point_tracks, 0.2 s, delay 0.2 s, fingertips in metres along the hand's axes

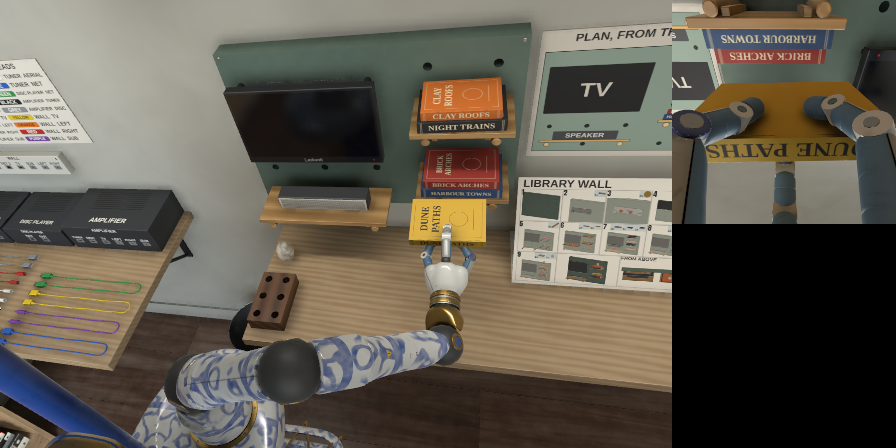R 243 23 1047, 17 -81 56, -94 -31 -16, 33, tips 0 -27 147, 24 13 148, -16 10 143. Base. Camera 1186, -18 -66 -73
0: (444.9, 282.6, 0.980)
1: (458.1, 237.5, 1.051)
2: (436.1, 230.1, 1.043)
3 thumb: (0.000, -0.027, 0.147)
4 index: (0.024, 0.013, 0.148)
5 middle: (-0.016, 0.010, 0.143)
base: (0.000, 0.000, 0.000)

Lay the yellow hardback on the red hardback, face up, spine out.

0: (455.5, 253.7, 0.978)
1: (465.5, 209.3, 1.048)
2: (449.7, 203.7, 1.042)
3 thumb: (0.000, -0.023, 0.146)
4 index: (0.016, 0.019, 0.146)
5 middle: (-0.003, 0.002, 0.136)
